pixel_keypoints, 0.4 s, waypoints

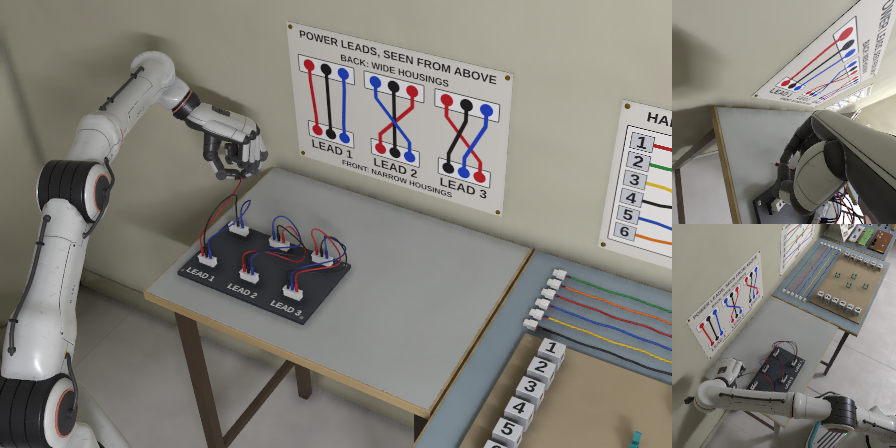R -202 -95 1931, 14 90 42, 99 -15 1, 0, tips 24 55 155, 26 75 157, 9 64 89, -14 59 80, -31 59 73. Base. Camera 2030, -6 -77 -64

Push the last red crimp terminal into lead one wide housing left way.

R371322478387406458395401459t502514492i503487493r499502499l501499500 B501500500
